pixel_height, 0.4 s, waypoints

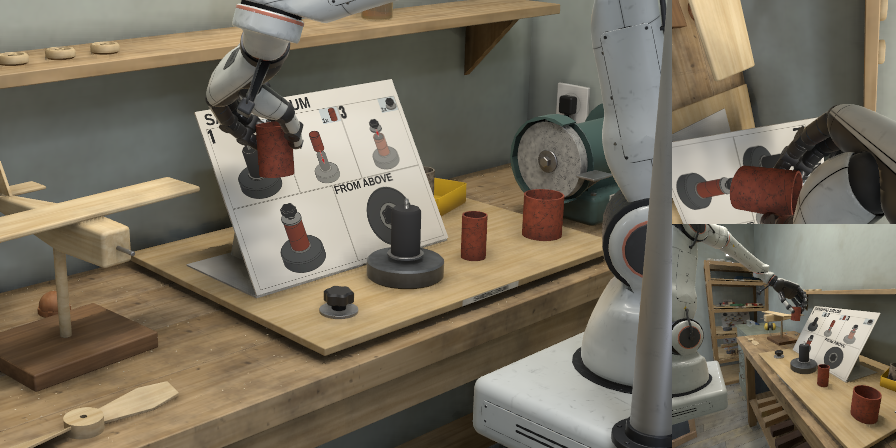R -88 388 1610, 43 73 53, -82 6 57, 43, tips 21 36 176, 31 102 178, 6 98 177, -18 96 173, -39 98 155. Base. Camera 660, 0 31 95, 100 0 0

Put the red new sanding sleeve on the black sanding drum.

R376141249507526500485t502522494i498483496m500495499r500500500l500500500 B500500500
